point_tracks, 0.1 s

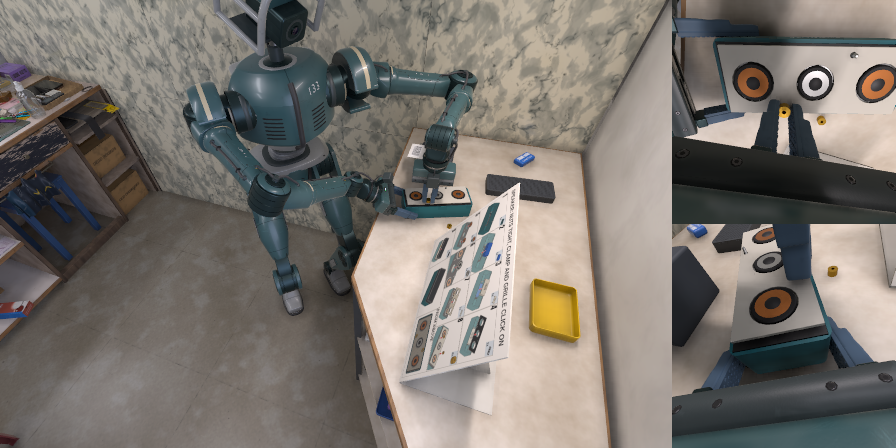R 233 -58 1132, 91 28 31, 0 74 -67, 80. L 273 -76 1070, 5 67 74, 97 13 -19, 12. Base. Camera 830, -6 -67 -74
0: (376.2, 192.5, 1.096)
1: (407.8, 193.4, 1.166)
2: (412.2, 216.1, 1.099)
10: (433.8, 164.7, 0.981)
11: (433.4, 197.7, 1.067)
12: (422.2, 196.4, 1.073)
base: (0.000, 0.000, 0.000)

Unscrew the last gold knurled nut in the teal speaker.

0: (376.2, 193.1, 1.096)
1: (408.2, 194.8, 1.162)
2: (412.1, 215.3, 1.102)
10: (434.1, 164.8, 0.981)
11: (432.2, 195.9, 1.072)
12: (423.4, 198.2, 1.067)
